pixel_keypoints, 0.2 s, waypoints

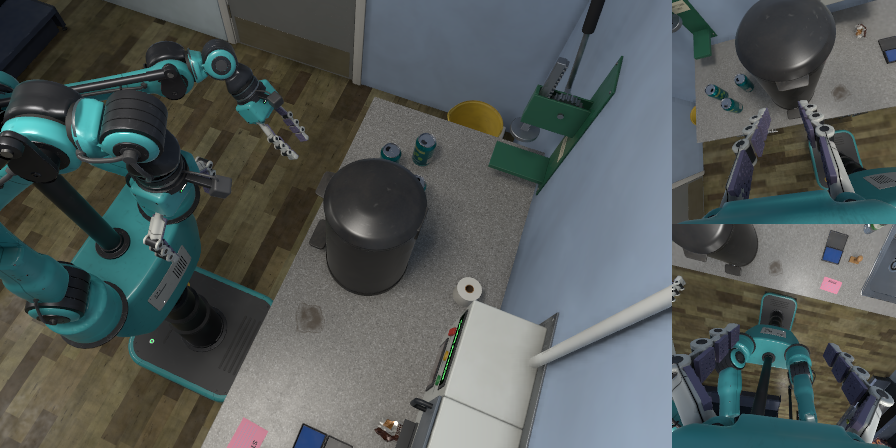R -232 -1 794, 0 43 90, -39 83 -40, 116. L -96 -188 1148, 54 56 63, -39 83 -40, 44. Camera 1399, 0 -43 -90

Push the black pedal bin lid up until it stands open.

R335442500377448500335551500 L421358554453419539462392535
